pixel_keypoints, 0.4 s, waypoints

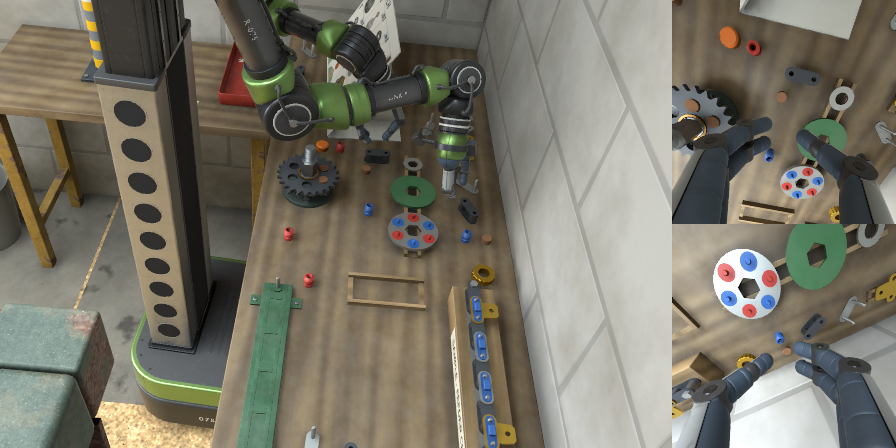R 250 -81 1378, 18 63 76, 38 -75 54, 22, tips 0 -20 146, 12 18 147, -12 19 147. L 93 -205 1508, -8 69 72, 99 -3 14, 26, tips 0 22 145, 12 -21 147, -12 -21 146. Base. Camera 1894, 8 -69 -72

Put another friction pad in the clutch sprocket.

R676390476663467472656446476t500501500i500500500m500500500 L546301500548366500531366500t500500500i500500500m500500500 B500500500
